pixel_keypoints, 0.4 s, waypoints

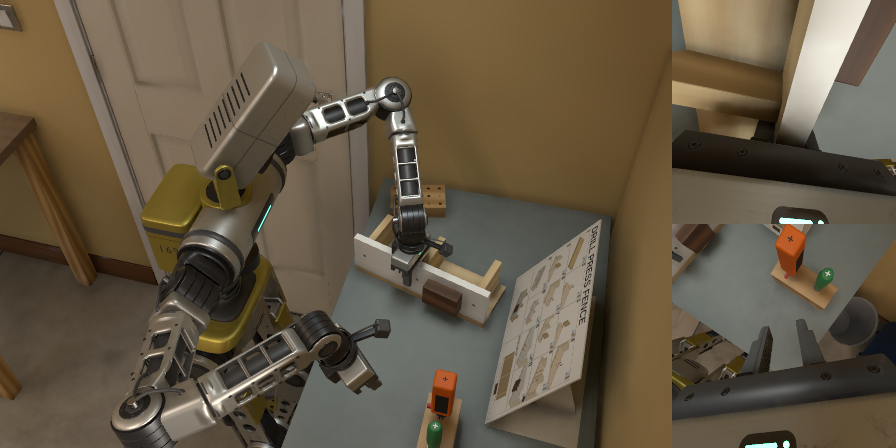R 59 271 1298, 42 46 78, 47 62 -62, 31. L 182 132 1781, 5 68 73, -55 63 -55, 18. Base. Camera 1445, -5 -69 -73

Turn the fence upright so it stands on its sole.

R504691500 L574530499567590497578566502 B500500500
